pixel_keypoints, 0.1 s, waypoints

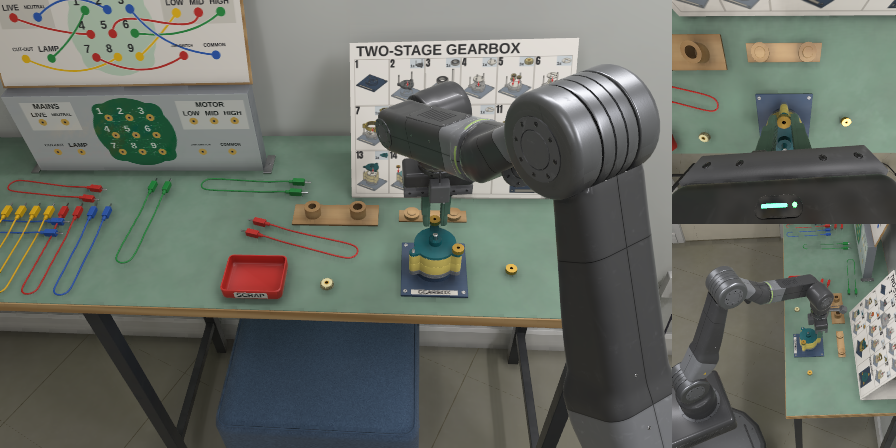R 172 -11 1069, 8 70 71, 100 -5 -6, 19. Base. Camera 861, -8 -70 -71

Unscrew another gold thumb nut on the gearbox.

R600411500584490501610488500 B501501500
